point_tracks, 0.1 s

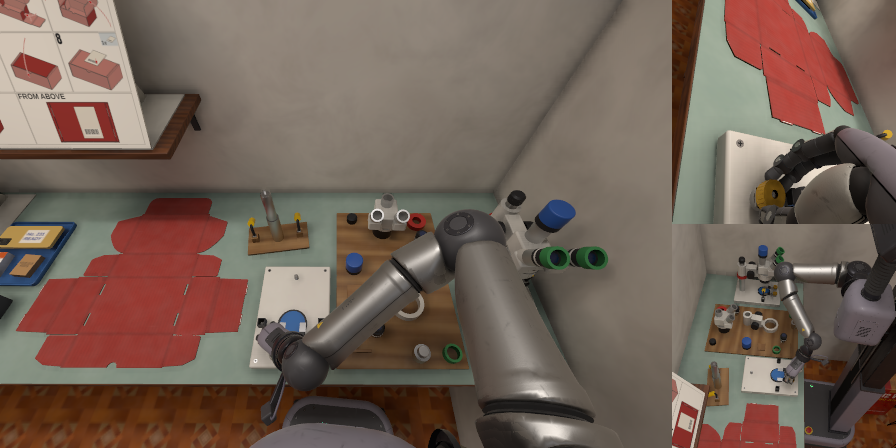R -125 267 595, 0 59 81, -74 -54 40, 15, tips 7 26 104, 20 52 105, 5 55 105, -8 34 52. Base. Camera 684, 0 -59 -81
0: (264.1, 334.2, 0.498)
1: (281.2, 355.9, 0.588)
2: (270.3, 344.0, 0.602)
3: (0.007, 0.026, 0.104)
4: (0.020, 0.052, 0.105)
5: (0.005, 0.055, 0.105)
6: (-0.008, 0.034, 0.052)
base: (0.000, 0.000, 0.000)

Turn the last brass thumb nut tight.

0: (264.8, 333.5, 0.499)
1: (276.5, 354.2, 0.590)
2: (275.6, 344.3, 0.602)
3: (0.017, 0.040, 0.100)
4: (0.019, 0.047, 0.103)
5: (0.005, 0.047, 0.103)
6: (-0.008, 0.034, 0.051)
